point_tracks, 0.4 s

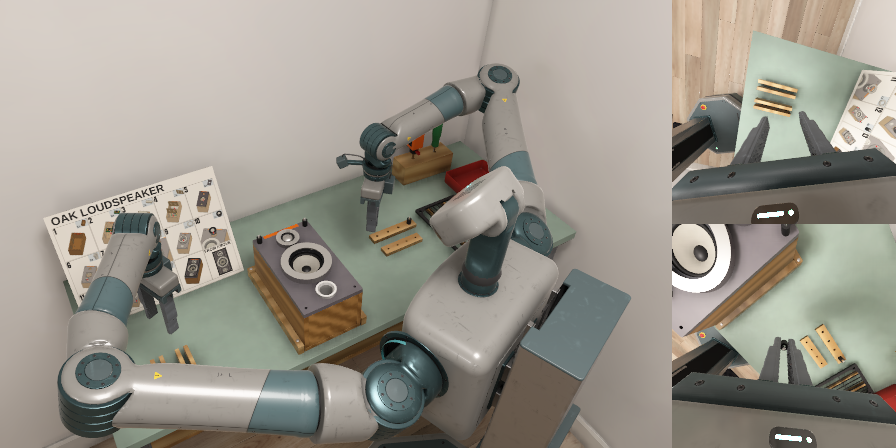R 94 0 1511, -2 73 68, 25 -66 71, 12. L -375 205 1248, -2 73 68, -80 -42 43, 56. Base. Camera 1990, 2 -74 -68
0: (374.0, 187.5, 1.429)
1: (369.7, 227.3, 1.499)
2: (372.3, 219.1, 1.522)
10: (150.1, 280.9, 1.167)
11: (149.1, 309.6, 1.264)
12: (172.9, 326.9, 1.232)
base: (0.000, 0.000, 0.000)

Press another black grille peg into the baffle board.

0: (353.1, 197.8, 1.331)
1: (350.0, 238.3, 1.405)
2: (352.0, 232.8, 1.420)
10: (149.9, 281.0, 1.167)
11: (148.9, 309.7, 1.264)
12: (172.8, 326.9, 1.232)
